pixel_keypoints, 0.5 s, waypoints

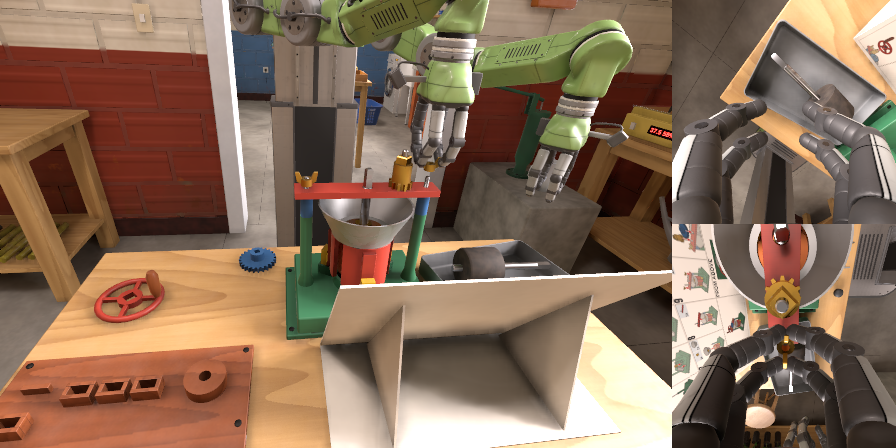R 161 -111 576, -5 86 50, -14 -51 85, 0, tips 18 -5 146, 18 10 146, -18 8 146, -18 -7 146. L 427 -71 701, -5 86 50, -67 35 -66, 33, tips 19 25 147, 18 -25 147, -18 -24 147, -18 25 146. Base. Camera 490, 5 -86 -50

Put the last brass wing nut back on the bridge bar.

R607300508594414507589408507t500513494i500479490m500481491r500519490 L728360500702453497709440503t500500500i500500500m500500500r500499500 B500500500
